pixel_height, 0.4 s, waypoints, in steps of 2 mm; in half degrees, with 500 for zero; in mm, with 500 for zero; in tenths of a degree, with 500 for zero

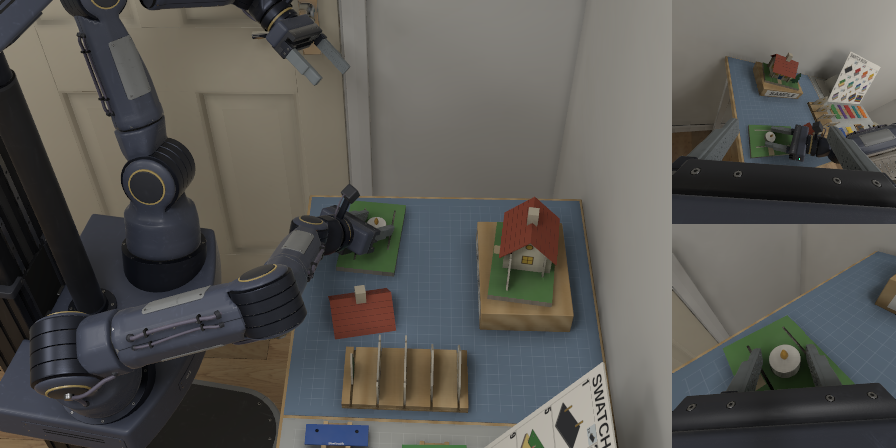R 3 1306 1199, 55 54 64, 76 0 -65, 54. L -73 1042 1345, 65 48 -59, -41 -43 -80, 110. Base. Camera 2136, -4 74 68, 100 6 0

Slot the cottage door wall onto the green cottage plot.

R379218438500495500468 L328070547500500500500 B500500500
